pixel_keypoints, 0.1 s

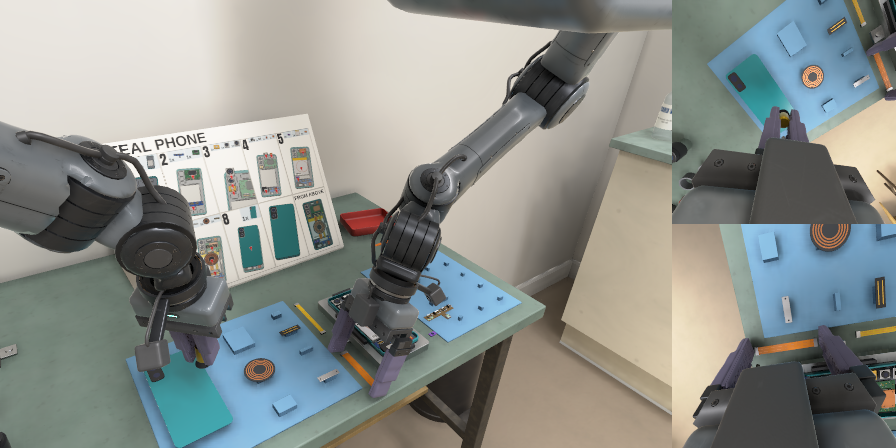R 33 211 684, -34 91 25, -57 -41 72, 94. L -171 159 579, 1 73 68, 98 11 -13, 14. Base. Camera 521, 4 -88 -47

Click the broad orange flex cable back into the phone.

R550604500544744503500676497 L342596500373687502358683498
